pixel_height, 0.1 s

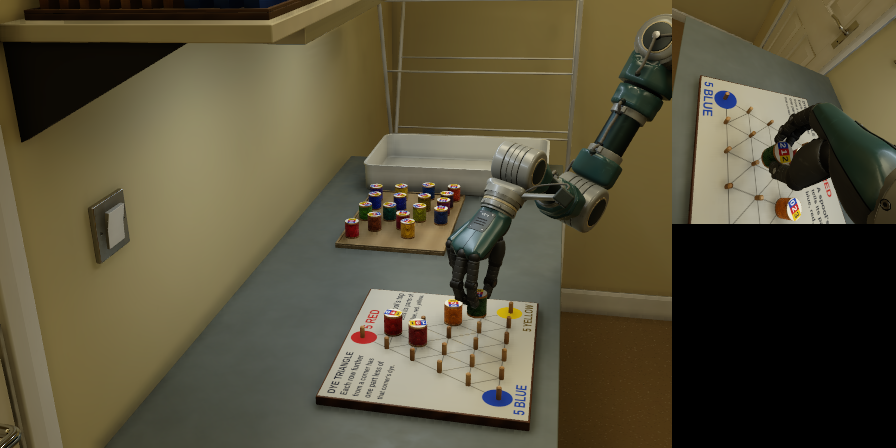R 210 591 1168, -4 100 -3, -75 -5 -66, 25, tips 15 26 124, 24 65 125, 7 66 125, -10 43 56, -22 42 51. Base. Camera 708, -1 37 93, 100 4 0

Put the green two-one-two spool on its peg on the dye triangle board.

R477297111500500500485t502516495i499493498m500493497r500500500l500500500 B500500500
